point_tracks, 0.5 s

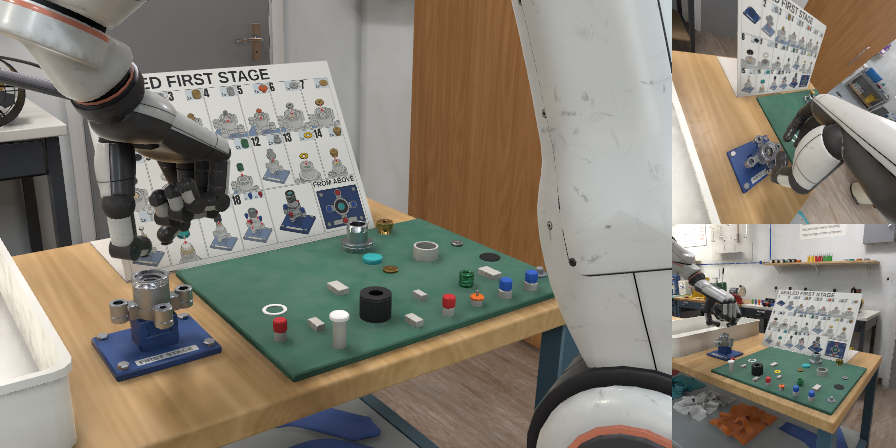R -194 30 795, -1 94 33, 39 -30 87, 10, tips 24 44 155, 25 89 157, 9 62 105, -14 57 94, -30 55 85. Base. Camera 406, 0 -95 -32
0: (148.2, 142.3, 0.756)
1: (147.9, 255.3, 0.782)
2: (164.3, 246.3, 0.808)
3: (0.024, 0.044, 0.155)
4: (0.025, 0.089, 0.157)
5: (0.009, 0.062, 0.105)
6: (-0.014, 0.057, 0.094)
7: (-0.030, 0.055, 0.085)
base: (0.000, 0.000, 0.000)

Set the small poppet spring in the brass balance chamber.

0: (148.2, 140.2, 0.756)
1: (148.4, 253.1, 0.782)
2: (164.0, 244.7, 0.807)
3: (0.072, 0.076, 0.151)
4: (0.024, 0.141, 0.166)
5: (0.007, 0.082, 0.149)
6: (-0.015, 0.063, 0.122)
7: (-0.030, 0.055, 0.096)
